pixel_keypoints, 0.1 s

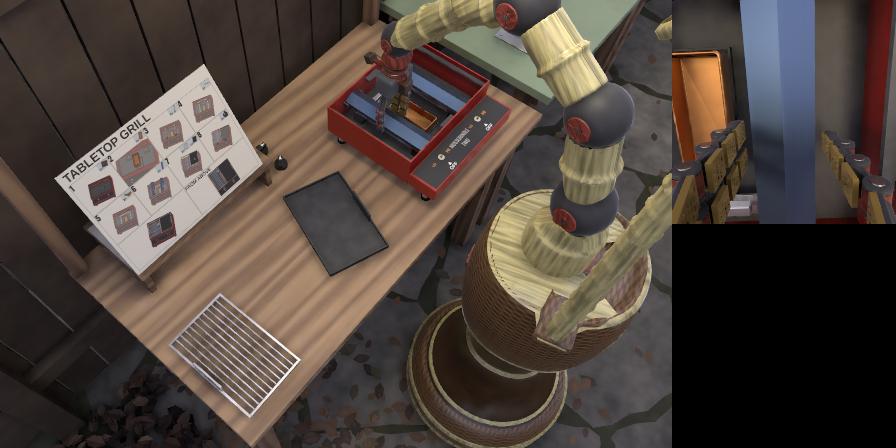R 146 -290 1655, 0 50 87, -65 66 -38, 69. Base. Camera 2218, 0 -50 -87

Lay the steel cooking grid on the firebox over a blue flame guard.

R556292499 B500500500
